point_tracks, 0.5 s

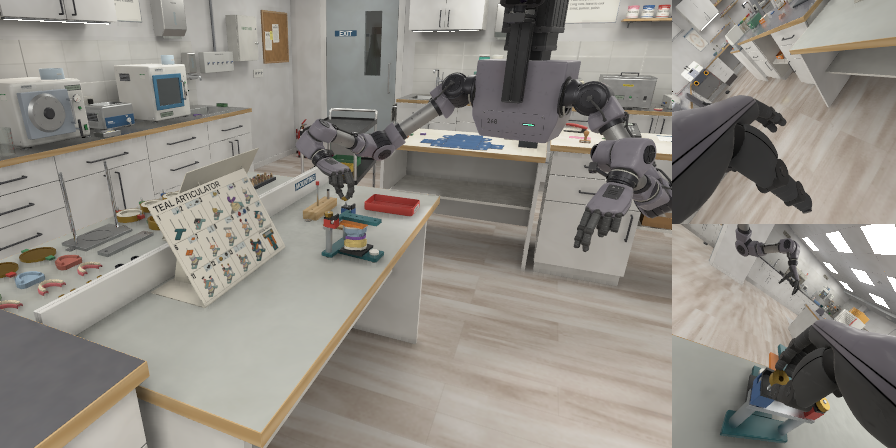R 32 -99 1521, 23 96 14, 68 -6 -74, 19, tips 14 29 124, 22 63 125, 5 64 126, -12 43 56, -28 40 51. L 620 35 1090, 0 93 37, 76 -24 60, 96, tips 15 10 124, 26 -103 125, 5 -104 125, -11 -40 66, -27 -37 59. Base. Camera 650, 0 -93 -37
0: (336.3, 158.7, 1.504)
1: (340.5, 194.2, 1.535)
2: (348.5, 193.0, 1.507)
3: (0.014, 0.029, 0.124)
4: (0.022, 0.063, 0.125)
5: (0.005, 0.064, 0.126)
6: (-0.012, 0.043, 0.056)
7: (-0.028, 0.040, 0.051)
10: (602.1, 190.0, 1.046)
11: (600.7, 231.4, 1.125)
12: (580.7, 243.7, 1.055)
13: (0.015, 0.010, 0.124)
14: (0.026, -0.103, 0.125)
15: (0.005, -0.104, 0.125)
16: (-0.011, -0.040, 0.066)
17: (-0.027, -0.037, 0.059)
base: (0.000, 0.000, 0.000)

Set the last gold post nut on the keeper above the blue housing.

0: (336.2, 159.9, 1.505)
1: (341.9, 195.1, 1.531)
2: (346.8, 194.4, 1.513)
3: (0.015, 0.043, 0.120)
4: (0.022, 0.056, 0.122)
5: (0.005, 0.056, 0.122)
7: (-0.028, 0.041, 0.051)
10: (602.0, 190.0, 1.046)
11: (600.6, 231.4, 1.125)
12: (580.6, 243.7, 1.055)
15: (0.005, -0.105, 0.125)
17: (-0.027, -0.038, 0.059)
